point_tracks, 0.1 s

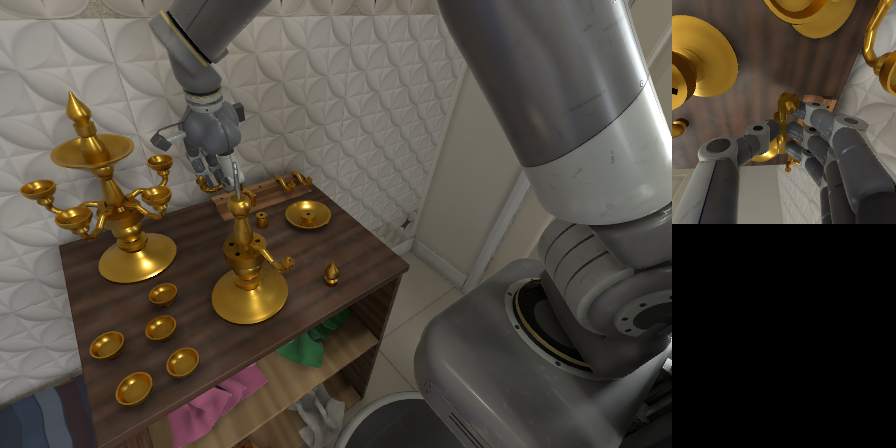R -235 -95 683, -10 61 78, -66 -63 40, 6, tips 0 -17 176, 30 12 178, 0 13 178, -30 14 178. Base. Camera 571, 8 -77 -63
0: (211.3, 129.5, 0.589)
1: (225.7, 181.3, 0.678)
2: (219.1, 174.1, 0.688)
3: (0.000, -0.017, 0.176)
4: (0.030, 0.012, 0.178)
5: (0.000, 0.013, 0.178)
6: (-0.030, 0.014, 0.178)
base: (0.000, 0.000, 0.000)

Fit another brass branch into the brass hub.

0: (199.9, 136.8, 0.554)
1: (218.2, 190.3, 0.642)
2: (215.6, 183.7, 0.653)
3: (0.000, 0.001, 0.167)
4: (0.030, 0.001, 0.174)
5: (0.000, 0.002, 0.173)
6: (-0.030, 0.002, 0.174)
